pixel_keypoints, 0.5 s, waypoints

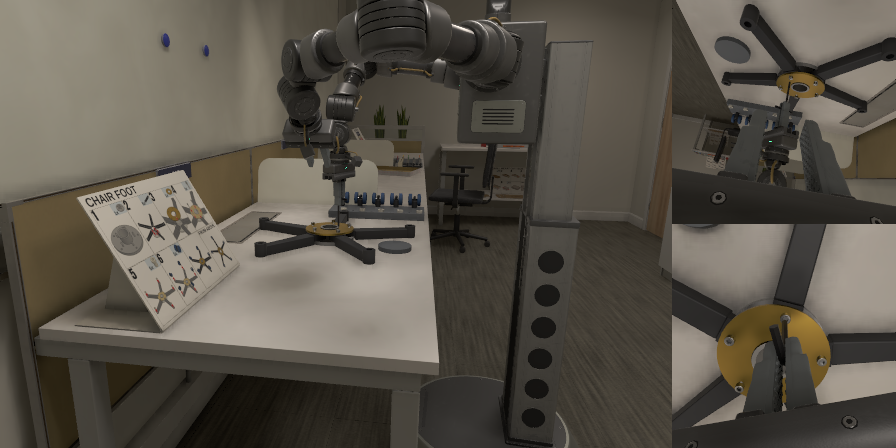R 11 -72 1514, 0 97 23, -61 19 -77, 5. L -41 -149 1137, 17 52 83, -97 -6 23, 30. Base. Camera 429, 0 -97 -24

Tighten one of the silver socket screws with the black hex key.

R502415502504471500501471505 L471353500
